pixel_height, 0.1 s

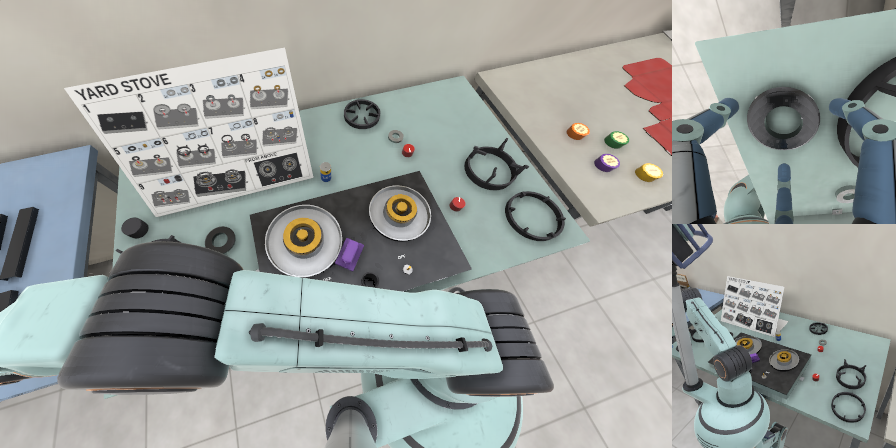R -441 625 -18, 1 100 1, 35 -1 93, 112, tips 0 -64 147, 55 32 146, -55 32 147. Base. Head -17 66. Camera 664, 0 91 41, 100 0 0

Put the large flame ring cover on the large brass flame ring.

R142343032500500501501t500500500i500501501m500500500 B500500500 E499499
